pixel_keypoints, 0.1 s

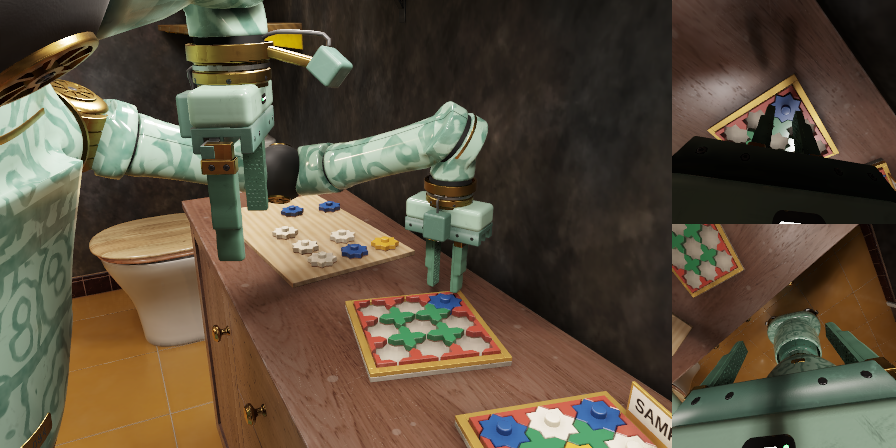R -82 -4 488, 2 93 36, -4 36 -93, 110. L 158 81 785, 2 93 36, 80 20 -57, 25. Base. Camera 1169, -3 -93 -36

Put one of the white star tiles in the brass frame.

R397288500 L599447525609567525582556523 B500500500
